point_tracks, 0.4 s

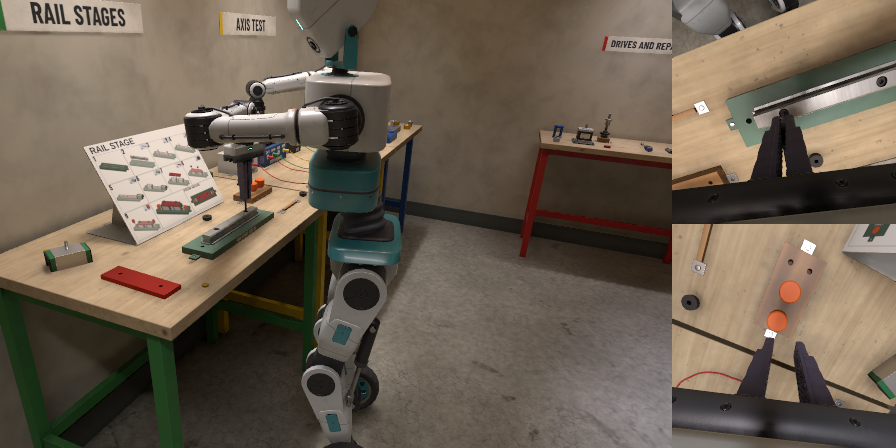R -300 -243 1769, -5 92 38, -99 -8 7, 28. L -284 -91 1459, -5 92 38, -52 30 -80, 5. Base. Camera 588, 5 -92 -38
0: (255.3, 127.2, 1.723)
1: (262.1, 159.3, 1.767)
2: (249.6, 158.4, 1.770)
10: (243.3, 156.5, 1.413)
11: (241.6, 195.0, 1.449)
12: (247.1, 192.9, 1.469)
base: (0.000, 0.000, 0.000)

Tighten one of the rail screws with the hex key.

0: (255.3, 127.2, 1.723)
1: (262.1, 159.3, 1.767)
2: (249.6, 158.4, 1.771)
10: (243.3, 156.8, 1.413)
11: (241.2, 194.2, 1.458)
12: (247.7, 194.2, 1.461)
